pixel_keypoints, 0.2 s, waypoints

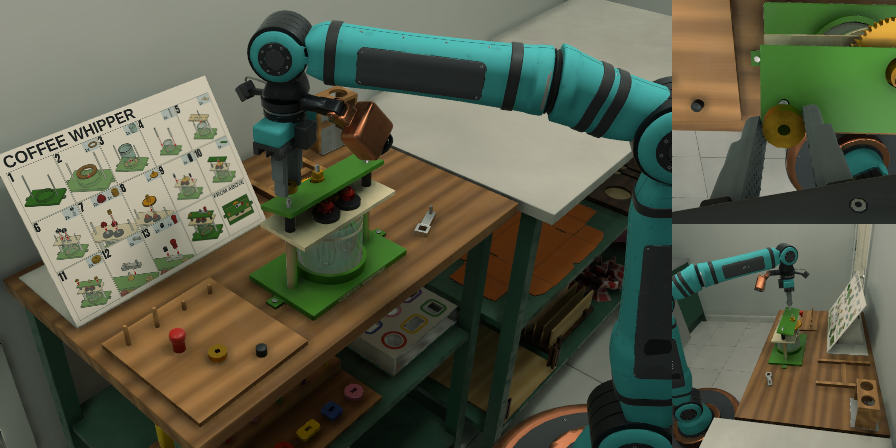R -75 -64 1176, 0 82 57, 47 -50 72, 29. Base. Camera 847, 0 -82 -58

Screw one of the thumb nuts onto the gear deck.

R449342504445453507457435500
